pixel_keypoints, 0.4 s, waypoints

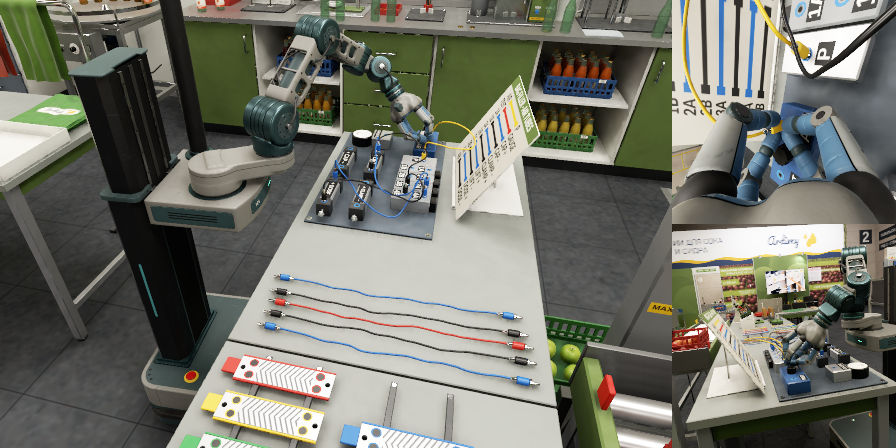R 287 -273 1498, 59 79 15, -38 10 92, 10, tips 0 -20 156, 9 0 151, 0 9 151, -18 0 156. Base. Camera 1584, -1 -81 -59

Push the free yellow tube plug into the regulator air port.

R567326501591371504587374498t502516492i487500491m500487491r518492490 B500500500
